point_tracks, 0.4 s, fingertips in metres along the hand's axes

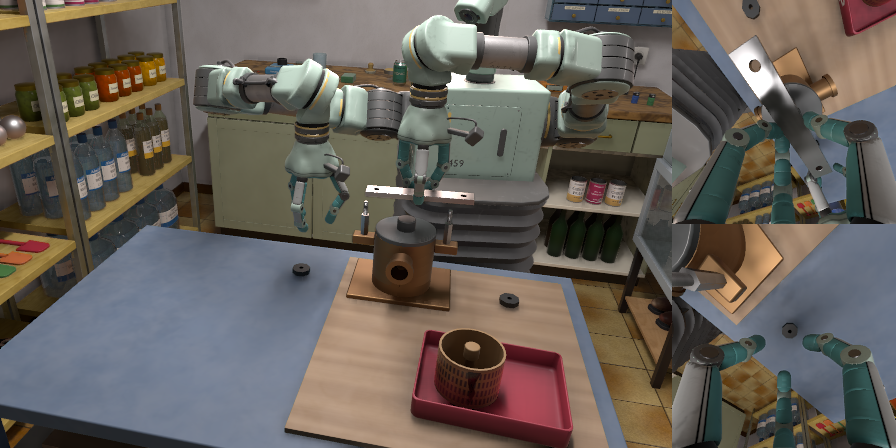R -45 -13 1013, -2 90 44, -99 3 -12, 50, tips 0 -33 146, 29 16 147, -29 17 146. L 145 -59 948, -2 90 44, -19 43 -88, 14, tips 0 32 146, 5 -5 143, -4 -5 145. Base. Camera 1446, 3 -90 -44
0: (310.9, 154.4, 0.960)
1: (329.3, 215.6, 1.017)
2: (291.7, 216.6, 1.009)
3 thumb: (0.000, -0.033, 0.146)
4 index: (0.029, 0.016, 0.147)
5 middle: (-0.029, 0.017, 0.146)
10: (425.0, 120.8, 0.895)
11: (418.2, 192.5, 0.932)
12: (419.2, 185.1, 0.963)
13 thumb: (0.000, 0.032, 0.146)
14 index: (0.005, -0.005, 0.143)
15 middle: (-0.004, -0.005, 0.145)
base: (0.000, 0.000, 0.000)

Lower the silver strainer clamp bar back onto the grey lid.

0: (299.9, 190.0, 0.997)
1: (318.2, 247.7, 1.053)
2: (281.5, 248.0, 1.047)
3 thumb: (0.000, -0.032, 0.146)
4 index: (0.028, 0.017, 0.147)
10: (414.6, 125.1, 0.910)
11: (407.9, 196.8, 0.942)
12: (409.6, 186.9, 0.983)
13 thumb: (0.000, -0.001, 0.129)
14 index: (-0.026, 0.014, 0.112)
15 middle: (0.028, 0.017, 0.110)
base: (0.000, 0.000, -0.001)
